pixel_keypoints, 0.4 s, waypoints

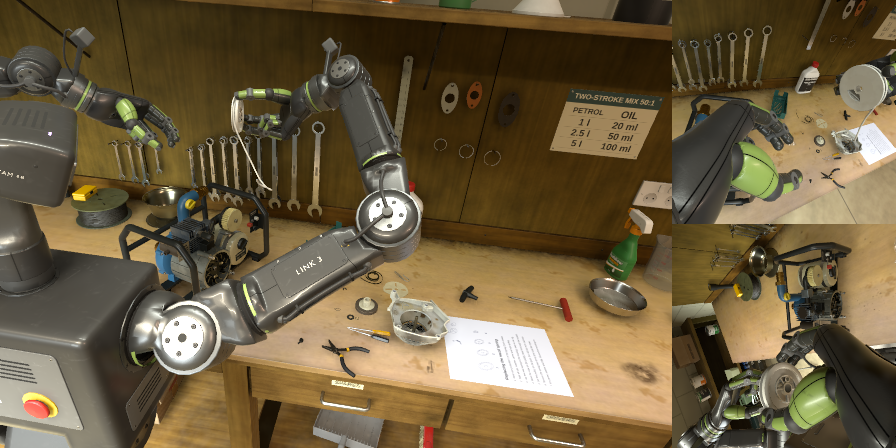R -181 -224 801, -99 1 -12, -11 43 90, 58, tips 15 8 124, 24 78 125, 6 84 126, -10 43 56, -22 41 51. L -333 -160 789, 67 73 11, -25 37 -89, 32, tips 15 -24 125, 23 -70 126, 6 -70 125, -10 -40 66, -21 -39 60. Camera 770, 7 -86 -50

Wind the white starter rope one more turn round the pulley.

R469332501407313510411346493t501510500i500498500m500492499r500499500l500500500 L283304500318379496337372503t500500500i500500500m500500500r500500500l500500500
